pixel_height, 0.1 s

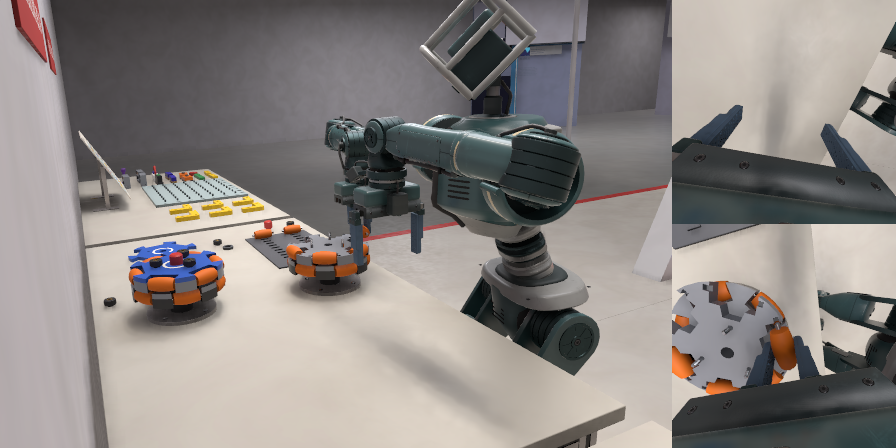R 45 360 1300, 1 100 1, 90 -1 43, 28. L 82 306 951, 0 100 1, 90 0 44, 110. Base. Camera 480, -1 26 97, 100 4 0

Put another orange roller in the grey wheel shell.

R359230116500500500472 L387251173 B500500500
